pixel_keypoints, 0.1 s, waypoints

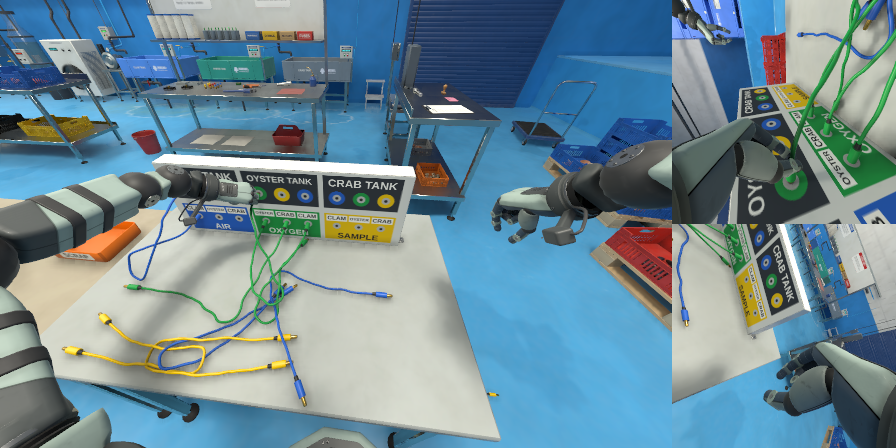R 322 15 424, 19 69 69, -32 -63 71, 10, tips 13 23 105, 13 56 105, 5 37 63, -8 34 55. L -239 -64 649, 12 9 99, -99 0 12, 0, tips 14 -31 105, 14 -44 106, 5 -38 53, -8 -36 46. Base. Head 7 41. Camera 1369, 0 -75 -66

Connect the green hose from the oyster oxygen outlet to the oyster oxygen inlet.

R694432500674516505662504495t500500500i500499501m500500500r500500500 L395447514414462512422462511t501474489i504524487m500500501r500501501 B500500499
